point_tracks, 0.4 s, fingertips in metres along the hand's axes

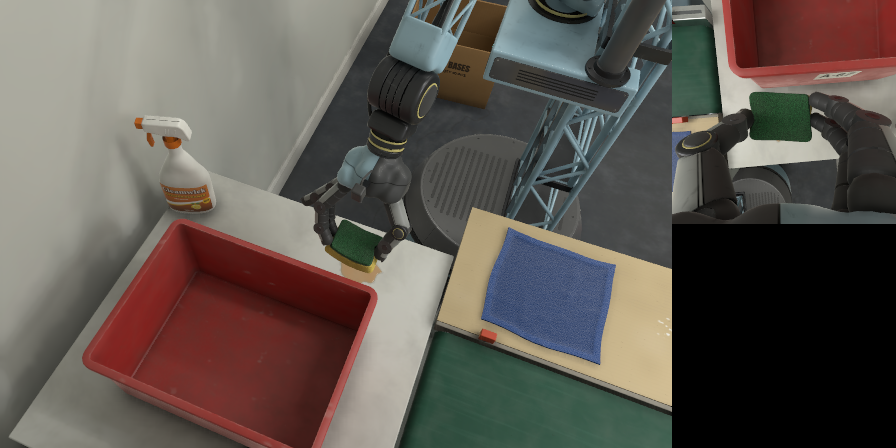R 35 22 954, -23 80 55, -87 -42 24, 73, tips 0 -52 176, 30 41 178, 0 44 179, -30 118 163. Camera 1014, 3 -54 -84
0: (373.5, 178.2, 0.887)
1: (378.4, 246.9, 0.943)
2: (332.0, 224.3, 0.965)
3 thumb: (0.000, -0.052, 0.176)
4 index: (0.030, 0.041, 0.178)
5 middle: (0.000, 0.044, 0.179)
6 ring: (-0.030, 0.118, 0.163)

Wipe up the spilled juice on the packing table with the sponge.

0: (377.0, 209.6, 0.979)
1: (375.7, 269.0, 1.035)
2: (341.3, 249.3, 1.057)
3 thumb: (0.000, -0.050, 0.175)
4 index: (0.030, 0.040, 0.178)
5 middle: (0.000, 0.040, 0.178)
6 ring: (-0.030, 0.122, 0.159)
